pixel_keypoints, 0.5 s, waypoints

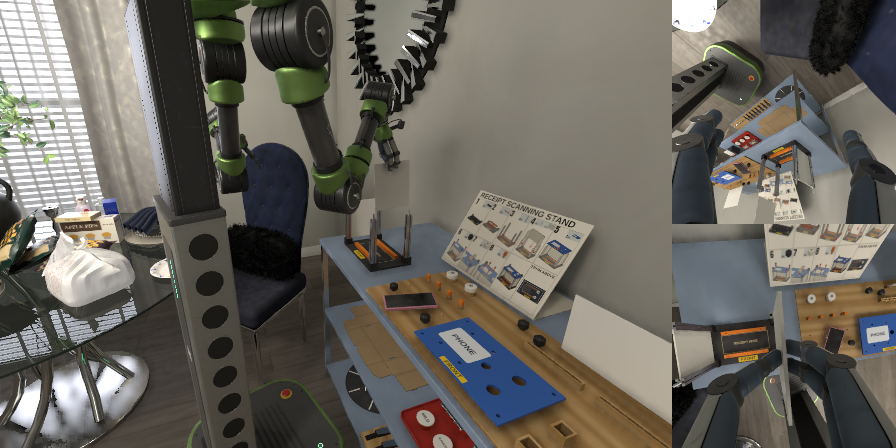R 187 -197 1105, 35 89 29, 28 20 -94, 0, tips 0 -8 145, 12 7 146, -12 6 146. L -388 -245 1442, 31 93 18, 45 -31 84, 126, tips 0 75 145, 12 -74 147, -12 -74 147. Base. Camera 582, -2 -94 -34

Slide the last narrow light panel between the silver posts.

R543363499553414499555414500t500521489i500482491m500476486 L401376500422412500400420500 B500500500
